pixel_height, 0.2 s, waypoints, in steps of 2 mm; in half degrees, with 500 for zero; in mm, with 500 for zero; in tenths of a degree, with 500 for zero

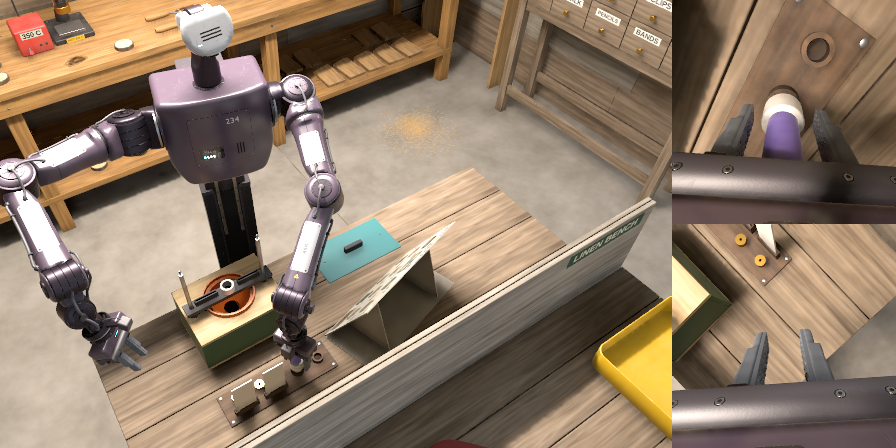R -480 1228 716, 42 91 -4, -10 0 -99, 30. L -120 1448 838, 0 100 0, 85 0 -53, 58. Base. Camera 2231, -1 73 68, 100 1 0

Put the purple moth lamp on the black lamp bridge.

R137358501500500500500 L296359391500500500460 B500500500
